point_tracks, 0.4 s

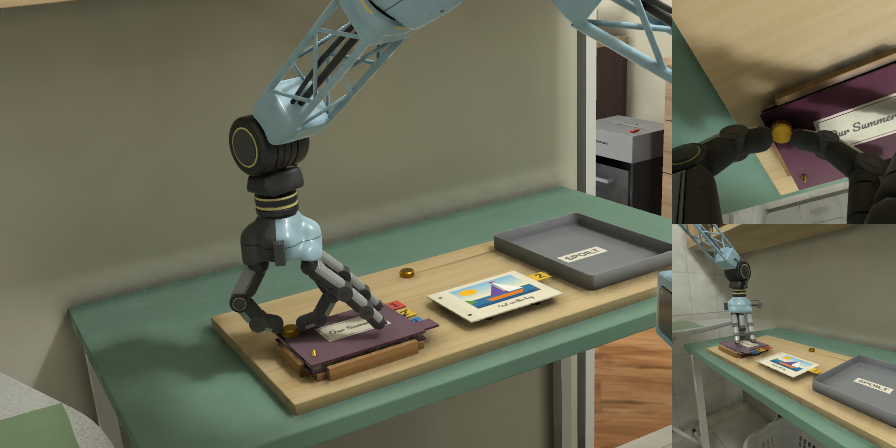R -64 150 1234, 9 95 31, 100 -10 0, 17, tips 0 -24 158, 30 124 158, 0 17 160, -30 124 157. Camera 574, -9 -95 -31
0: (281.5, 249.2, 1.197)
1: (278.2, 328.2, 1.234)
2: (303.7, 325.7, 1.234)
3: (0.000, -0.024, 0.158)
4: (0.030, 0.124, 0.158)
5: (0.000, 0.017, 0.160)
6: (-0.030, 0.124, 0.157)

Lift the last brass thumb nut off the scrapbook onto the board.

0: (280.6, 248.7, 1.200)
1: (284.8, 329.3, 1.229)
2: (295.8, 323.5, 1.244)
3: (0.000, -0.018, 0.155)
4: (0.030, 0.123, 0.158)
5: (0.000, 0.005, 0.154)
